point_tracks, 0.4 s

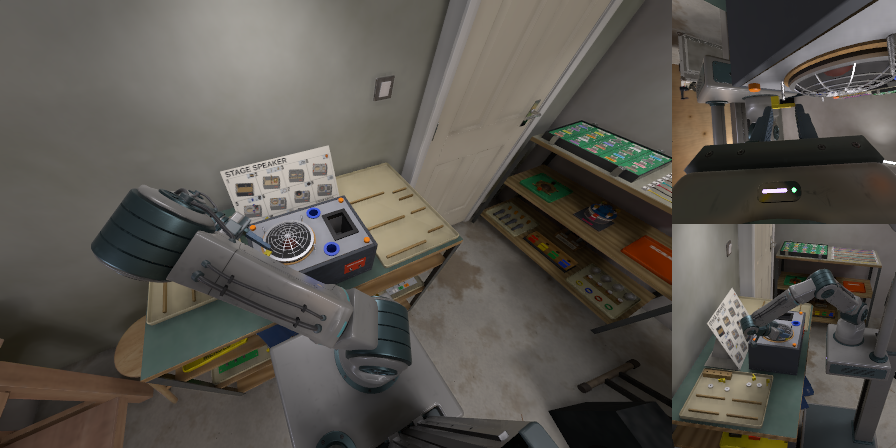R -207 78 625, 81 56 19, 36 -72 59, 31. Base. Camera 1600, 0 -64 -77
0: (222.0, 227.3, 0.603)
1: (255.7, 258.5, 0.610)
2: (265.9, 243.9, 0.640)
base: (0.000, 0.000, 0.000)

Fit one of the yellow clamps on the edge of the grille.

0: (228.4, 230.8, 0.605)
1: (265.0, 257.2, 0.621)
2: (268.8, 251.4, 0.633)
